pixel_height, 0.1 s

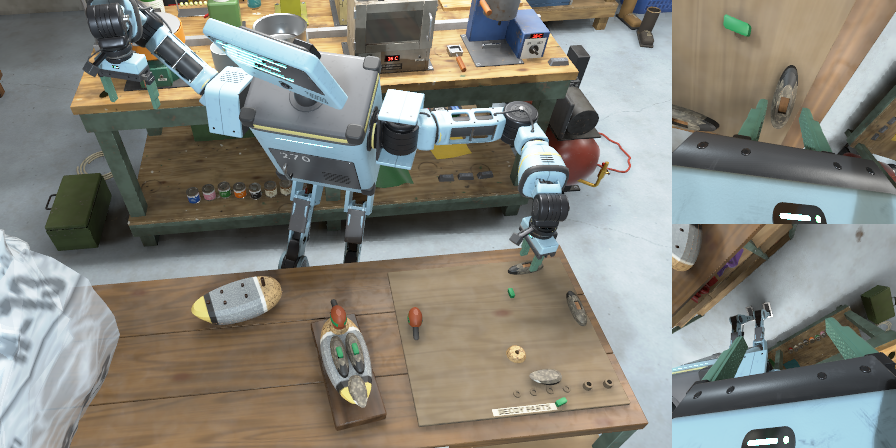R -519 777 1139, 0 100 0, -96 0 27, 110. L 518 1171 928, 0 100 1, -23 0 97, 46. Base. Camera 1221, -1 74 67, 100 1 0

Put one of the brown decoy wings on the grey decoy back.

R133098444 L528258050500501500500
